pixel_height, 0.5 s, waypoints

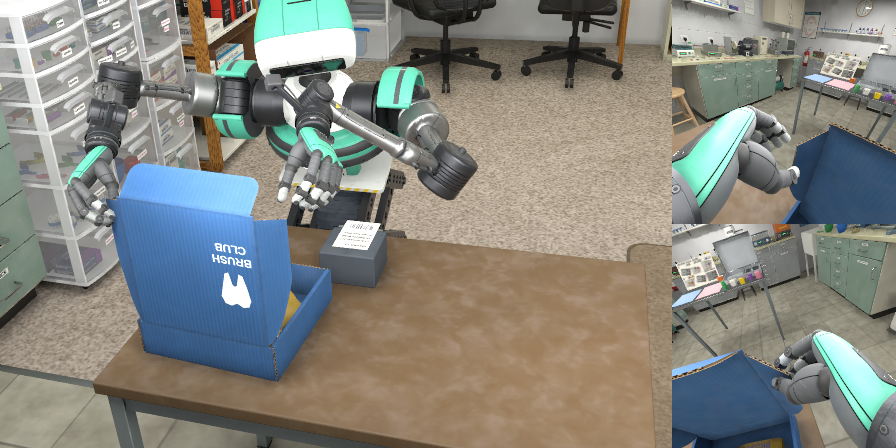R -428 642 1213, 53 64 -56, -73 1 -68, 0, tips 18 40 124, 27 52 125, 2 51 123, -12 51 120, -28 51 109. L -105 602 1171, -47 66 -59, -61 24 76, 36, tips 15 -21 124, 21 -72 125, 4 -73 125, -12 -73 122, -27 -75 109. Base. Camera 926, -3 49 87, 100 5 0

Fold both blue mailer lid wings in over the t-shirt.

R111213284500500500501t501534482i493484492m503488493r500499500l500501500 L289210308517497516499t500500500i500500499m500499499r500500499l500500500 B500500500
